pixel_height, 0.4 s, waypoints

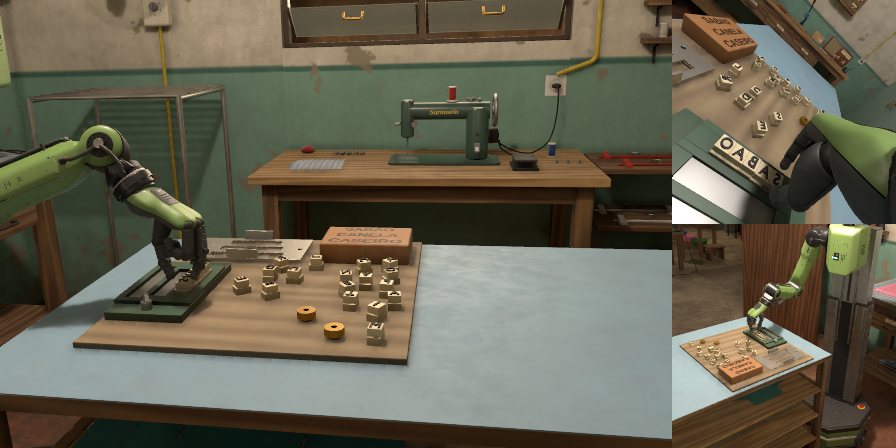R -253 343 961, 1 99 -11, 98 -3 -19, 12, tips 15 27 124, 15 66 125, 6 43 74, -10 41 66. Base. Camera 407, -1 27 96, 100 3 0

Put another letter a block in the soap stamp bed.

R194253099495506501500t500500500i500500500m500500500r500500500 B500500500
